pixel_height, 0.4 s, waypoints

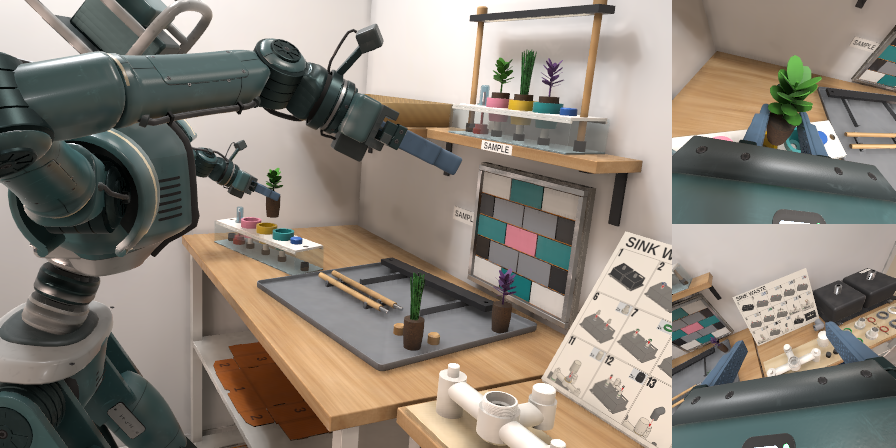R 119 93 755, 90 40 15, 16 0 -99, 110. L -156 337 1693, 83 42 35, 39 0 -92, 38. Base. Camera 517, 1 24 97, 100 -5 0

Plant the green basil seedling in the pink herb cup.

R431154424 L251192166499467500497 B500500500
